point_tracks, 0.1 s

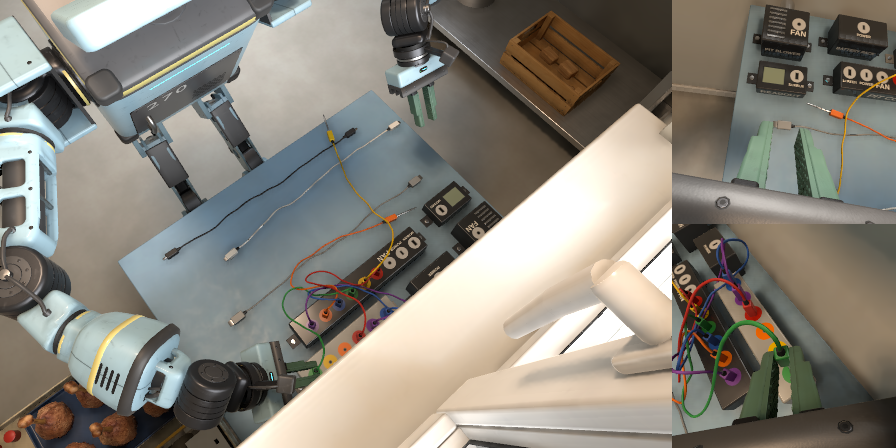R -44 255 801, 66 10 75, 28 89 -36, 12. L 184 -219 955, 29 76 58, -83 50 -24, 22. Base. Camera 991, 3 -39 -92
0: (254.4, 382.6, 0.711)
1: (306.9, 362.2, 0.807)
2: (311.7, 380.7, 0.795)
10: (413.1, 59.6, 0.885)
11: (416.5, 120.6, 0.950)
12: (432.4, 111.5, 0.960)
base: (0.000, 0.000, 0.000)

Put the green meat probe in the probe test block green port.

0: (255.1, 383.0, 0.718)
1: (307.9, 366.0, 0.811)
2: (310.9, 377.6, 0.804)
10: (413.1, 59.7, 0.885)
11: (416.4, 120.7, 0.950)
12: (432.4, 111.5, 0.960)
